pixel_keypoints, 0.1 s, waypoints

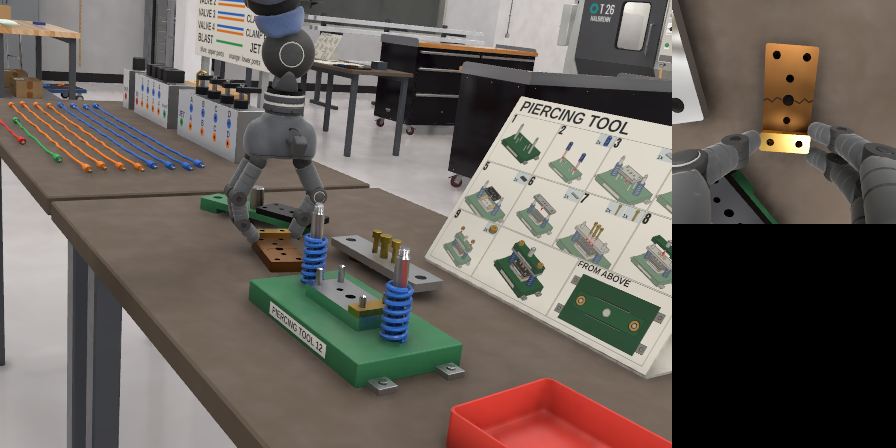R -97 4 1160, -11 96 27, -93 0 -37, 50, tips 0 -37 176, 15 36 178, -15 36 178. Base. Camera 360, 10 -96 -27

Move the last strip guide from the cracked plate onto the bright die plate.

R444371494455486492420486496t500509498i500494499m500492499 B500500500
